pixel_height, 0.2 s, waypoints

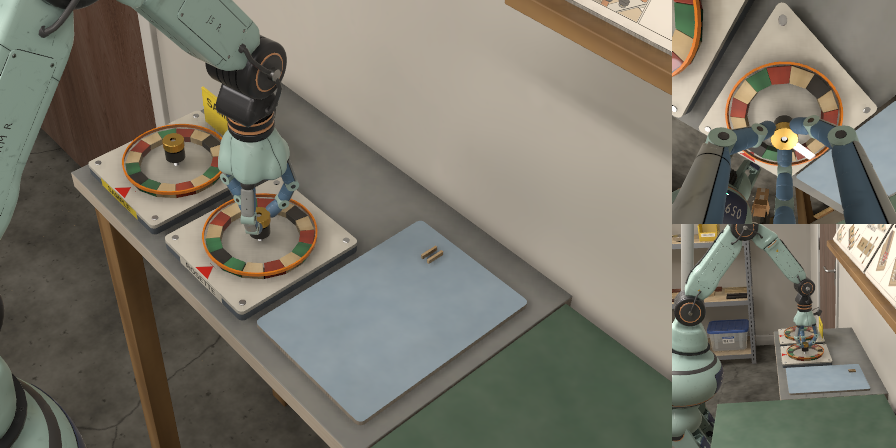R -111 936 993, 0 100 0, 77 0 -63, 24, tips 0 -19 146, 19 5 145, -18 11 146. Base. Camera 1002, 0 69 72, 100 1 0

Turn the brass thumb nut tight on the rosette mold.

R258214066500498500487t500501499i498501499m501498499
